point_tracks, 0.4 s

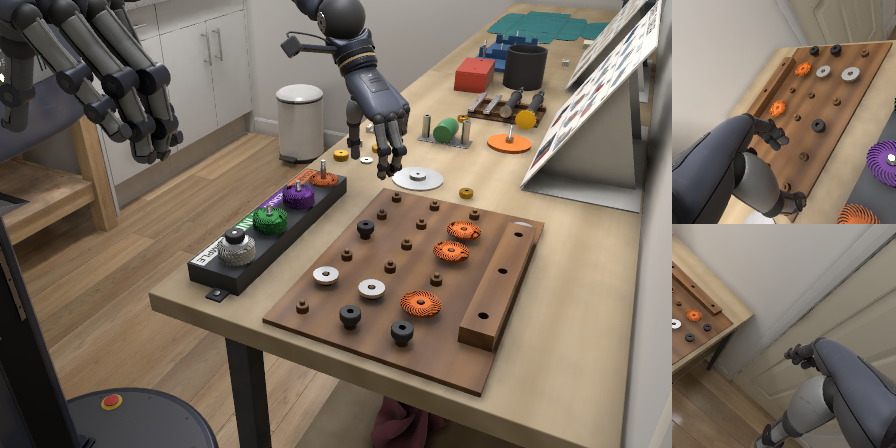R -168 -68 389, 1 86 51, 96 14 -24, 96, tips 15 -12 123, 21 106 124, 4 106 125, -13 107 122, -28 104 102. L 54 -99 901, 0 86 51, -56 -42 71, 64, tips 15 -7 124, 23 -86 126, 6 -86 125, -10 -40 65, -22 -39 60. Base. Camera 472, -1 -86 -51
0: (38.2, -77.5, 0.328)
1: (14.7, 114.8, 0.403)
2: (162.6, 131.1, 0.376)
3: (0.015, -0.012, 0.123)
4: (0.021, 0.106, 0.124)
5: (0.004, 0.106, 0.125)
6: (-0.013, 0.107, 0.122)
7: (-0.028, 0.104, 0.102)
10: (372.3, 83.8, 0.839)
11: (353.8, 150.4, 0.930)
12: (386.3, 168.9, 0.871)
13: (0.015, -0.007, 0.124)
14: (0.023, -0.086, 0.126)
15: (0.006, -0.086, 0.125)
16: (-0.010, -0.040, 0.065)
17: (-0.022, -0.039, 0.060)
base: (0.000, 0.000, 0.000)

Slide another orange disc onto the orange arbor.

0: (37.1, -78.0, 0.328)
1: (13.9, 114.4, 0.403)
2: (161.8, 130.5, 0.376)
10: (435.8, 97.8, 0.793)
11: (410.9, 165.9, 0.886)
12: (447.3, 187.2, 0.825)
13: (0.015, -0.008, 0.124)
15: (0.006, -0.086, 0.126)
16: (-0.010, -0.040, 0.066)
17: (-0.021, -0.039, 0.060)
